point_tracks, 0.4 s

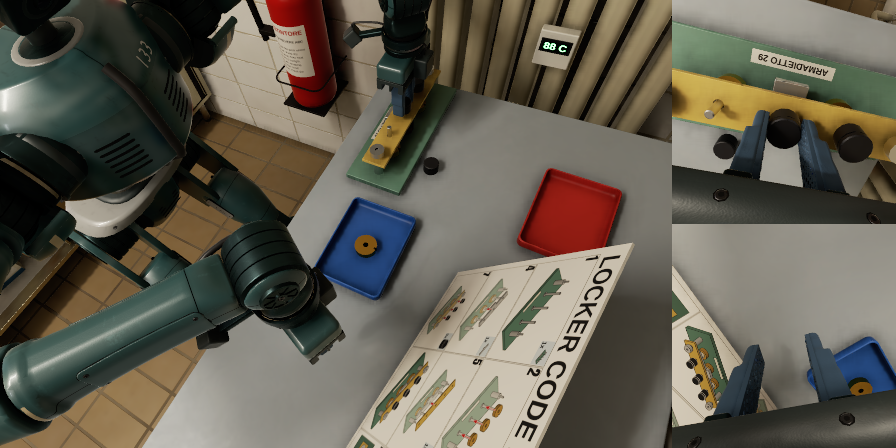R -30 137 542, 15 49 86, -62 -63 47, 38. L 123 -221 773, 13 50 86, 47 -79 39, 27. Base. Camera 655, -14 -49 -86
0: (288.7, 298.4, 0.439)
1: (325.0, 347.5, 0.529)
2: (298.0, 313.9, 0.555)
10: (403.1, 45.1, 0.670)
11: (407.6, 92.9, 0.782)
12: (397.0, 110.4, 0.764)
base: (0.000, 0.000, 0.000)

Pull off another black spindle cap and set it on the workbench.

0: (288.7, 298.5, 0.439)
1: (324.9, 347.5, 0.529)
2: (298.0, 314.0, 0.556)
10: (408.3, 30.4, 0.643)
11: (409.0, 87.1, 0.750)
12: (404.4, 94.7, 0.742)
